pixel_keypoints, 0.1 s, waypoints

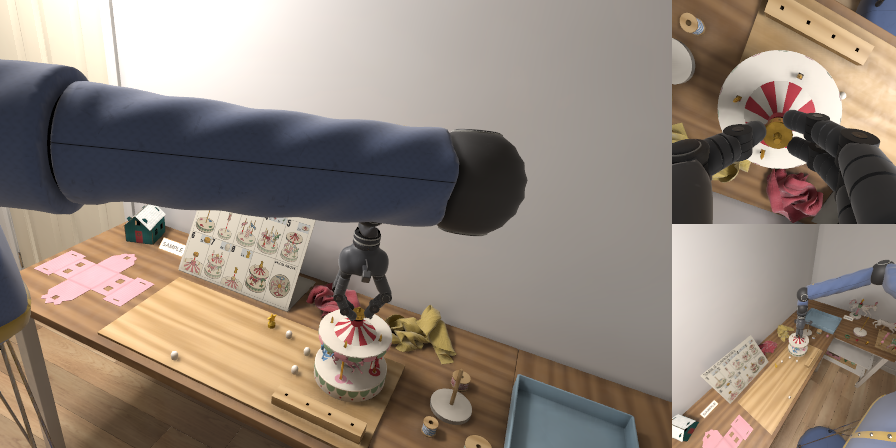R 49 202 1090, -10 89 45, -99 -11 0, 19, tips 0 -30 176, 15 8 177, -15 14 177. Base. Camera 1645, 10 -89 -45

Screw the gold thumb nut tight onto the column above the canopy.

R526562501524629497514623505t500514496i500492496m500489496 B500500500
